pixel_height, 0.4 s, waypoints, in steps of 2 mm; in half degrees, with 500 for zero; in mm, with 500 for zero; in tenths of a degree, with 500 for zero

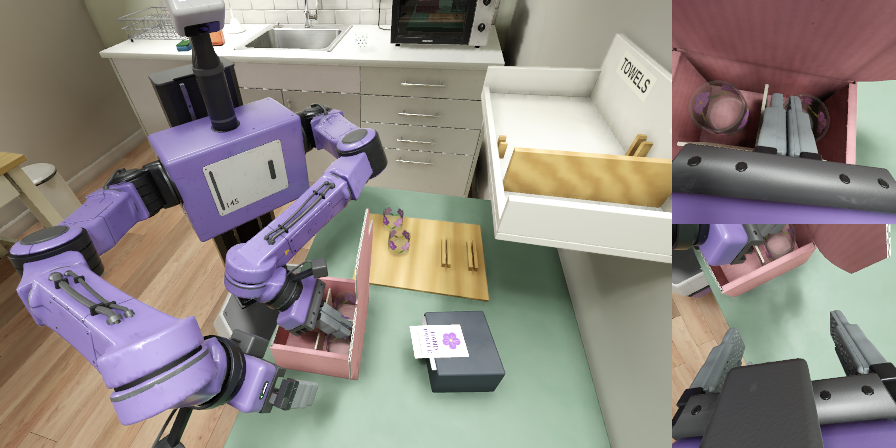R -108 470 197, 29 90 31, 89 -14 -44, 94. L -21 573 330, 69 71 -13, -18 0 -98, 6. Base. Camera 1418, -4 68 73, 100 6 0

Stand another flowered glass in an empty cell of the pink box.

R276378474 L341328422500500500499
